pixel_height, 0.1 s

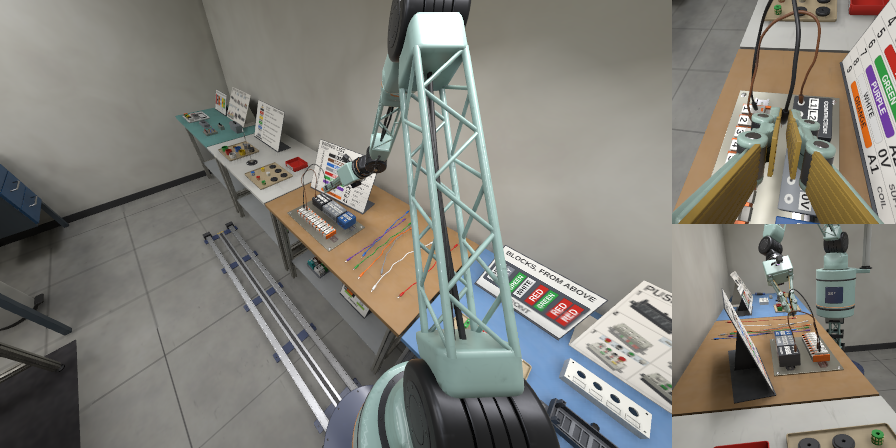R -40 662 946, -59 70 41, 70 18 69, 8. Base. Head -20 44. Camera 861, 0 70 72, 100 0 0

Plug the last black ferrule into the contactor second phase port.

R324184199514506491492 B500500500
